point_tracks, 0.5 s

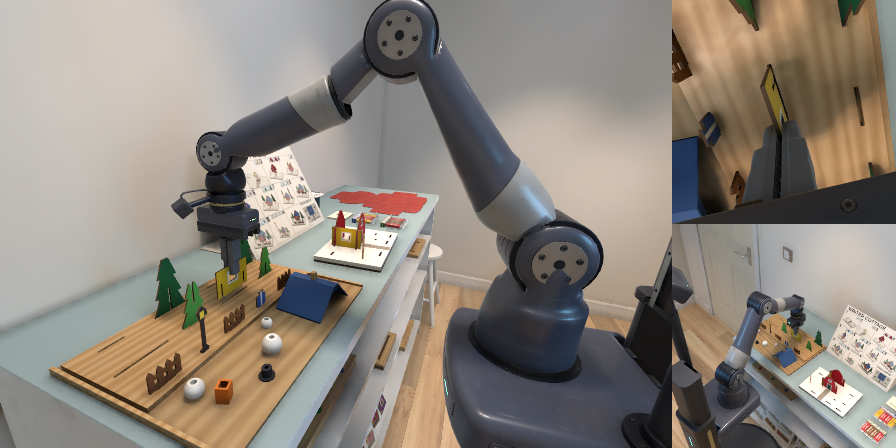R -205 85 640, -3 95 30, -92 -15 37, 2. Base. Camera 356, 3 -95 -30
0: (226.4, 207.4, 0.603)
1: (235.2, 267.3, 0.636)
2: (226.3, 265.2, 0.644)
base: (0.000, 0.000, 0.000)

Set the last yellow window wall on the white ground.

0: (243.2, 170.3, 0.616)
1: (250.9, 230.6, 0.650)
2: (241.9, 229.5, 0.655)
